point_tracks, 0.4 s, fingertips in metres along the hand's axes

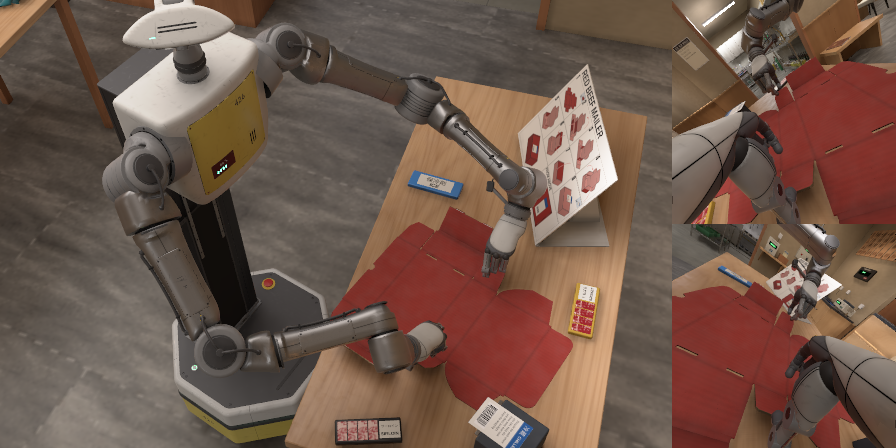R 206 297 1717, 14 54 83, 72 -63 28, 33, tips 14 14 123, 16 81 123, 7 47 80, -11 44 71. L 391 107 1855, -2 70 72, 47 -62 62, 34, tips 14 -14 123, 17 -81 123, 7 -47 80, -11 -44 71. Base. Camera 1592, -5 -62 -78
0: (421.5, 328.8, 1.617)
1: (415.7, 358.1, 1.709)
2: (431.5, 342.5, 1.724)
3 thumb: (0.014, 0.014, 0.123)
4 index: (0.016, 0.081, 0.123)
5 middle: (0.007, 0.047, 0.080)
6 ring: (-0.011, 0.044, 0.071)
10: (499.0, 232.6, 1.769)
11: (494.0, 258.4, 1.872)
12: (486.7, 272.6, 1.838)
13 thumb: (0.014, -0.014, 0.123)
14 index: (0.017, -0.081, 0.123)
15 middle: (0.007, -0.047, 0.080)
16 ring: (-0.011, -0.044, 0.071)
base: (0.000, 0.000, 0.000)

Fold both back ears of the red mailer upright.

0: (429.1, 314.6, 1.618)
1: (425.7, 341.5, 1.714)
2: (436.1, 331.3, 1.724)
3 thumb: (0.017, 0.033, 0.120)
4 index: (0.017, 0.081, 0.123)
6 ring: (-0.011, 0.044, 0.072)
10: (493.0, 236.6, 1.742)
11: (486.5, 265.3, 1.838)
12: (481.6, 274.8, 1.816)
13 thumb: (0.017, -0.032, 0.120)
